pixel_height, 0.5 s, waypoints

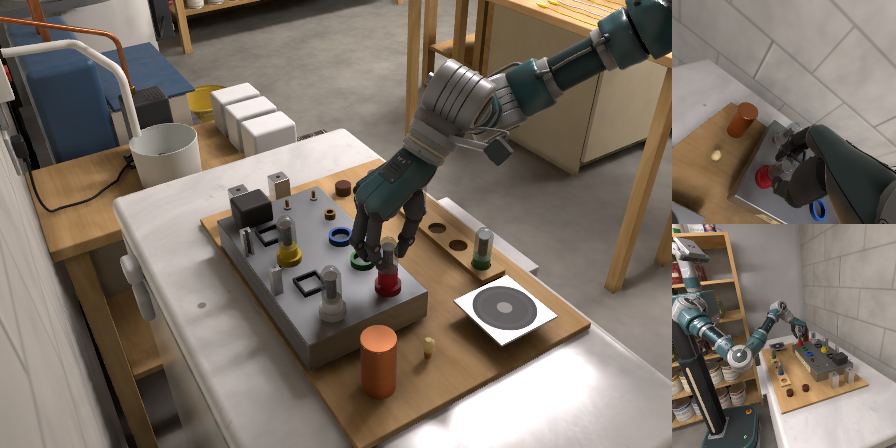R 48 529 642, -3 100 -4, -87 -4 -49, 20, tips 15 30 124, 24 65 126, 6 64 125, -10 42 56, -22 42 51. Base. Camera 652, -3 60 80, 100 4 0

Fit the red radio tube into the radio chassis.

R389260109500500500484t504532487i498482494m500484493r500500500l500500500 B500501500
